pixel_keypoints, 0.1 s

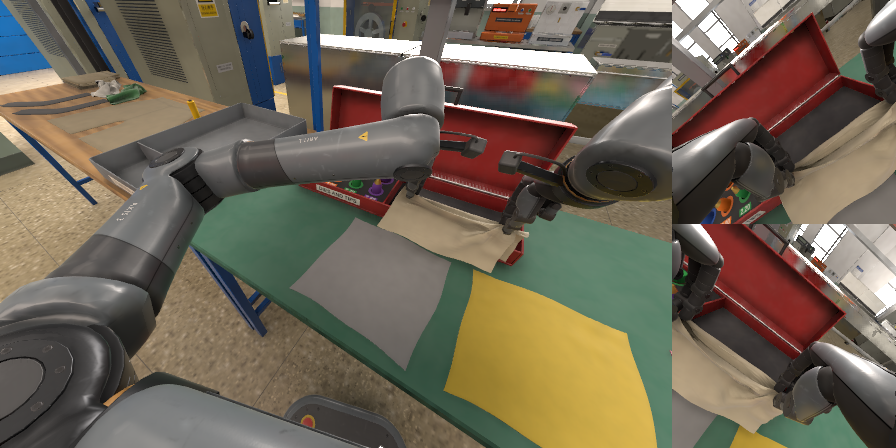R 313 1 402, 0 70 71, 53 -61 60, 0, tips 18 39 123, 24 55 125, 6 55 124, -14 43 57. L 162 -74 472, 0 71 71, -51 61 -61, 0, tips 16 -37 123, 24 -51 124, 6 -50 124, -14 -43 57. Base. Head 14 46. Camera 417, 0 -70 -72

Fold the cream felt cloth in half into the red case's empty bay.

R709420579667506563668497561t505535481i498479490m500482490r500499500 L591372567574454556577447554t507462480i498519490m500517489r500500500 B500500500
